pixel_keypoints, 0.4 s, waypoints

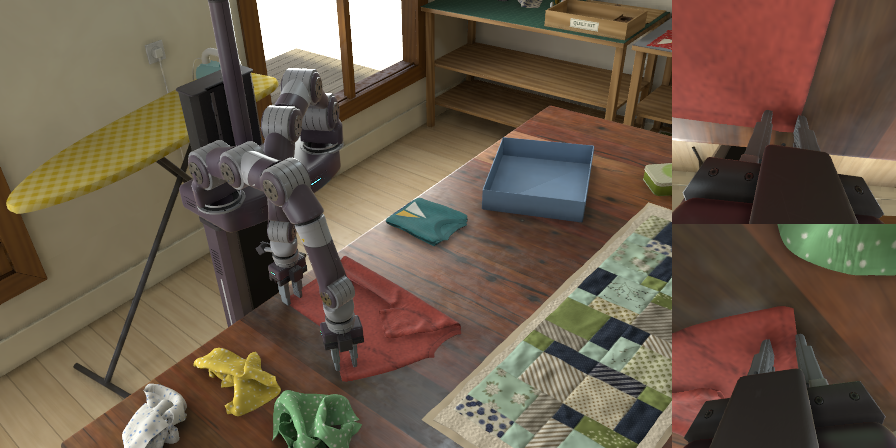R 23 338 1635, 9 83 55, -98 19 -12, 32. L -123 200 1859, 8 83 55, -73 42 -53, 32. Base. Camera 1214, -9 -82 -56

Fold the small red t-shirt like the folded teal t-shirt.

R507649501518700501502706501 L452554503451610505463599501 B500500500
